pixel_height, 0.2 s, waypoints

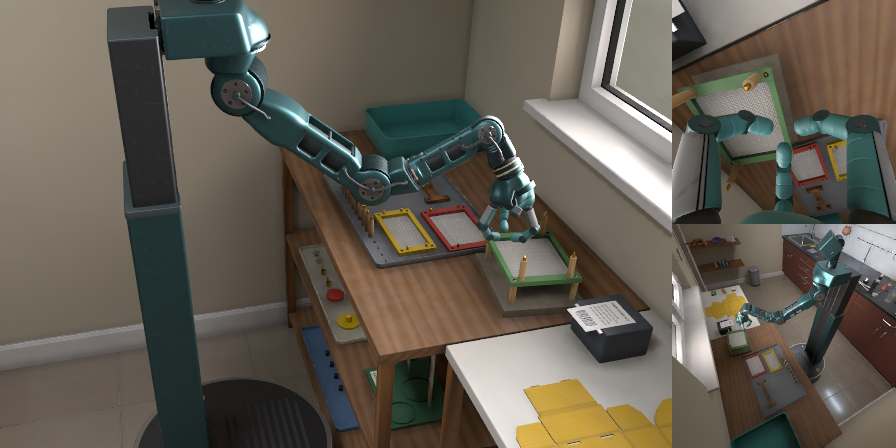R 370 895 1418, -1 100 2, -81 -2 59, 27, tips 0 -22 136, 19 11 136, -19 11 136. Base. Camera 1056, 0 52 85, 100 0 0

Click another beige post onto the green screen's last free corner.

R485229155500495500501t500500500i500500500m500500500
